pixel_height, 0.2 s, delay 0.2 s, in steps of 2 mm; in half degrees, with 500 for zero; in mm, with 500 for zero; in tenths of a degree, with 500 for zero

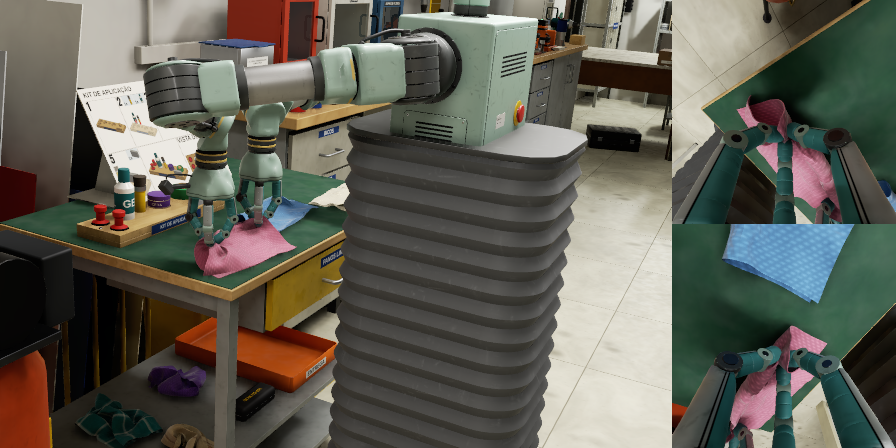R -130 528 1634, 0 100 0, 88 0 -48, 3, tips 0 -12 145, 2 3 143, -12 6 144. L -212 528 1481, 0 100 0, -88 0 48, 4, tips 0 11 145, 5 -4 142, -12 -5 143. Base. Camera 1382, 2 31 95, 100 -6 0

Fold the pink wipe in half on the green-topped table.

R246222419500500500498t500515492i484489488m519490488 L196244419500500500496t500486492i486510490m517508490 B500500500
